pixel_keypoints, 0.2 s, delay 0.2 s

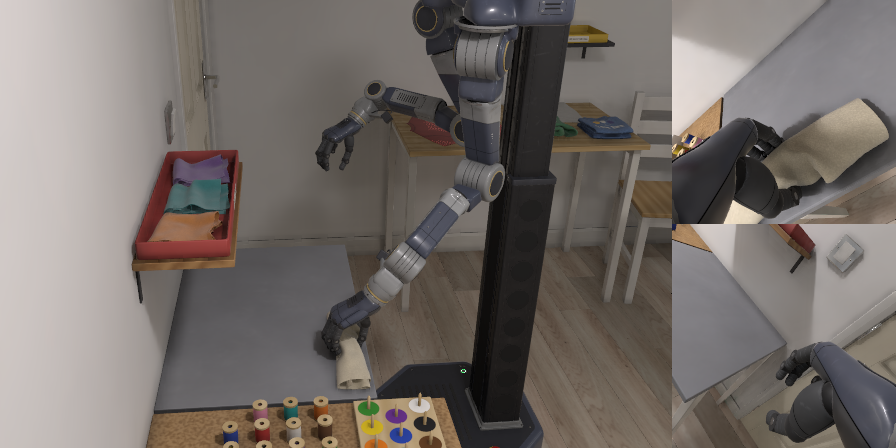R -6 -167 2001, -18 92 35, -85 3 -53, 39, tips 15 20 124, 24 74 125, 6 74 125, -10 41 66, -22 39 59. L 24 262 1551, -2 90 44, 100 -2 9, 37, tips 16 -21 124, 21 -74 125, 4 -72 125, -12 -70 122, -27 -70 110. Base. Camera 942, 0 -90 -44

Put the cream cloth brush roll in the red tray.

R505351500507412501487411499t500500500i500500500m500500500r500500500l500500500 L511601497519670497500671498t501487498i500508499m500503499r500502500l500500500 B500500500
